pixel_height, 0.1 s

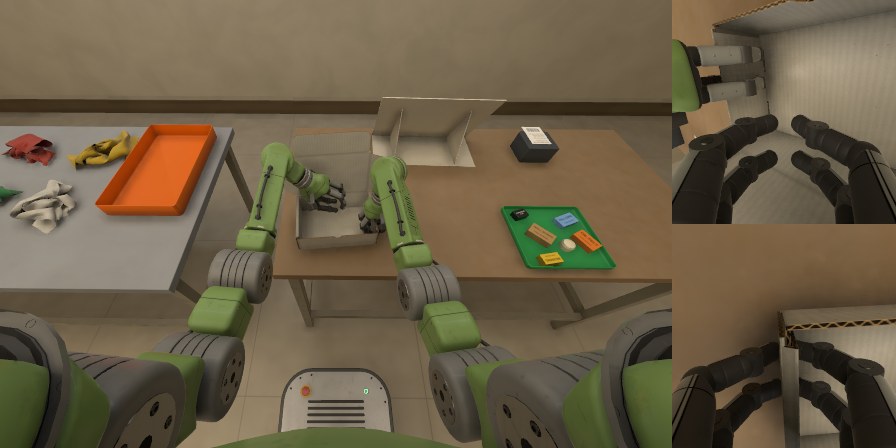R 125 710 476, -3 100 0, -100 -3 -6, 4, tips 18 -8 140, 18 11 142, -18 12 142, -18 -7 140. L 5 640 526, 61 79 9, -79 61 1, 11, tips 18 13 147, 18 -13 147, -18 -13 147, -18 15 147. Base. Head 0 55. Camera 740, 0 82 57, 100 0 0

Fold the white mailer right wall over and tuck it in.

R373227029500500500496t500511494i500475484m500474484r500522487 L342197116508502484491t500495500i500505500m500505500r500495500 B500500500 E500500
